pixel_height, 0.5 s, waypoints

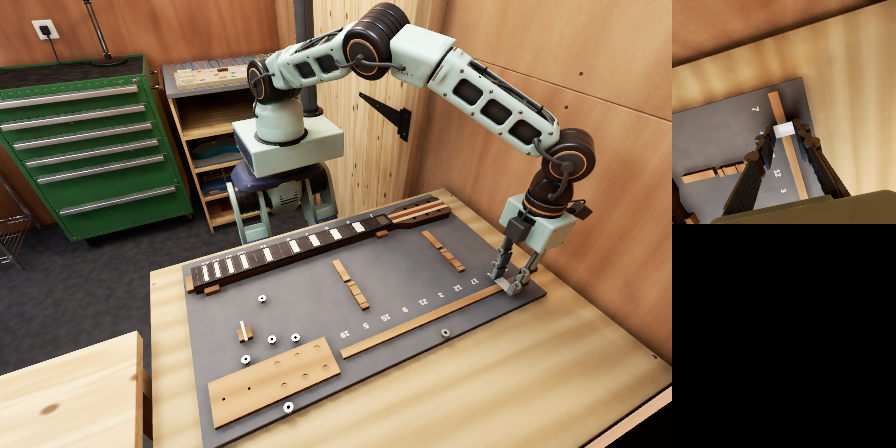R 350 521 450, 0 100 0, 41 0 -91, 32. Base. Camera 561, 0 64 77, 100 1 0

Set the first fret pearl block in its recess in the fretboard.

R493257074500500499497 B500500500
